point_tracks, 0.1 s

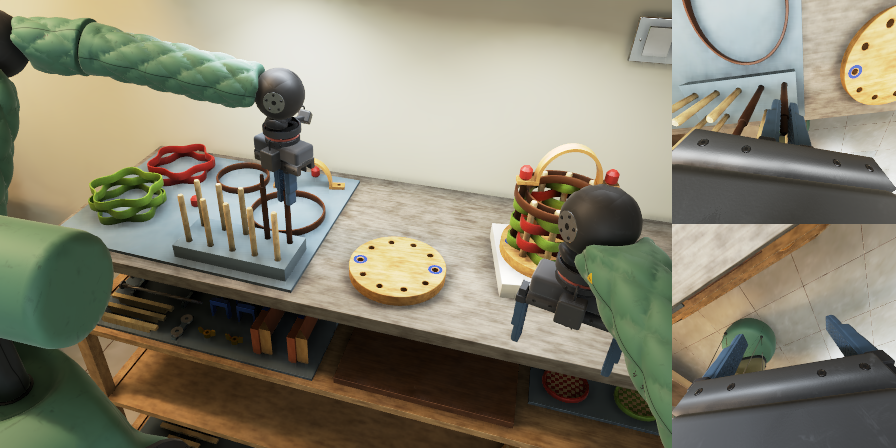R 308 170 771, 1 83 56, 85 29 -44, 110. L -95 -54 1089, 1 82 57, 77 36 -53, 11. Camera 718, -1 -82 -57
0: (580.5, 279.4, 0.703)
1: (513.2, 329.0, 0.800)
2: (610.5, 365.9, 0.742)
10: (281.8, 139.1, 1.020)
11: (291.5, 198.0, 1.080)
12: (279.9, 192.7, 1.097)

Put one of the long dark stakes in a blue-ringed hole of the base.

0: (580.3, 279.3, 0.703)
1: (513.1, 328.9, 0.800)
2: (610.5, 365.8, 0.742)
10: (281.7, 137.7, 1.018)
11: (289.6, 195.8, 1.081)
12: (281.9, 192.3, 1.092)
